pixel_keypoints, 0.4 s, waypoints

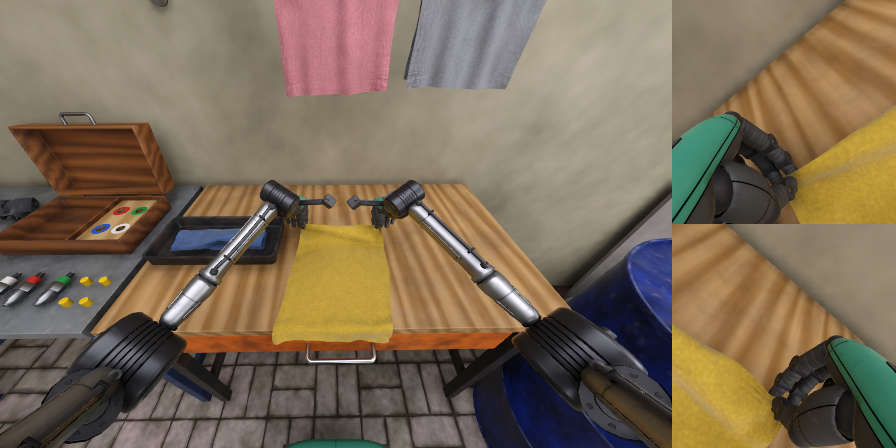R 126 8 674, 1 70 72, 0 -72 70, 0, tips 17 50 120, 23 60 126, 4 56 124, -12 53 122, -28 55 109. L -101 6 678, 0 69 72, 0 72 -69, 0, tips 17 -46 121, 22 -58 126, 5 -55 123, -12 -52 122, -27 -54 109. Base. Head 0 34. Camera 1311, 0 -75 -66

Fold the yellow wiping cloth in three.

R550458412543505444542496441t502520489i497481492m500494497r500500500l500500500 L456458403463505435463497433t503478488i498520492m500505498r500499500l500500500 B500500500
